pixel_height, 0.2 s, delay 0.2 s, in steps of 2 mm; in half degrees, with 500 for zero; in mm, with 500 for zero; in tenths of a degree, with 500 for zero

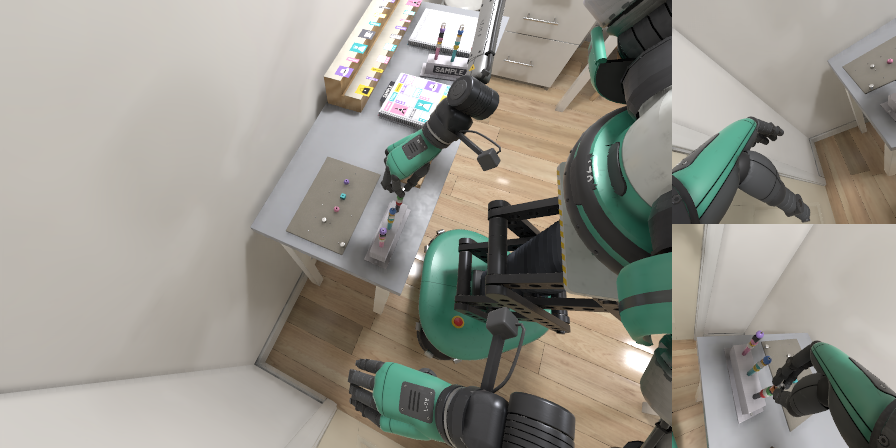R 89 577 325, 0 100 -1, -95 0 -32, 3, tips 15 38 124, 24 54 126, 6 57 125, -10 42 56, -22 42 51. L 43 521 -37, 0 100 0, 98 0 -22, 96, tips 15 12 123, 21 -106 124, 4 -106 125, -13 -107 122, -28 -104 102. Base. Camera 1537, -9 92 39, 100 10 0

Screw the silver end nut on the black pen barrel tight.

R401188481500603499497t501510497i498496499m499494498r500500500l500500500 L396377508 B500500500
